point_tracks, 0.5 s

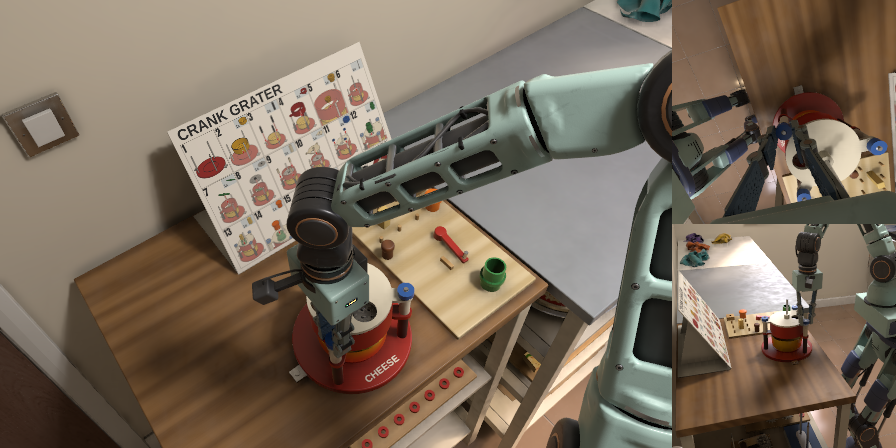R -3 162 811, 4 64 77, -59 -60 54, 24. Base. Camera 889, -5 -64 -77
0: (328.6, 289.5, 0.719)
1: (342.1, 345.9, 0.799)
2: (324.1, 324.2, 0.823)
base: (0.000, 0.000, 0.000)

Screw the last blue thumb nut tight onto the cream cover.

0: (327.7, 289.0, 0.718)
1: (326.9, 344.9, 0.800)
2: (338.2, 323.6, 0.821)
